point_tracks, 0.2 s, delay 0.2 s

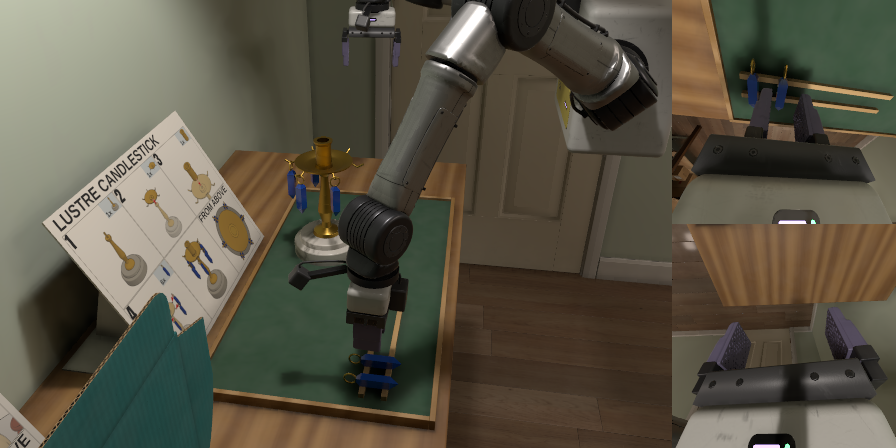R 75 -354 1376, 0 88 48, -100 -2 4, 94. L 48 155 917, -2 85 52, 21 -50 84, 30. Base. Camera 676, -3 -86 -50
0: (371.4, -0.7, 1.319)
1: (396.4, 58.1, 1.374)
2: (343.2, 57.4, 1.379)
10: (372.4, 262.4, 0.855)
11: (371.5, 320.5, 0.938)
12: (365.5, 343.1, 0.896)
base: (0.000, 0.000, 0.000)

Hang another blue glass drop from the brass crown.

0: (371.6, -0.7, 1.319)
1: (396.5, 58.1, 1.374)
2: (343.3, 57.4, 1.378)
10: (369.2, 263.0, 0.857)
11: (371.8, 321.7, 0.938)
12: (366.1, 344.2, 0.896)
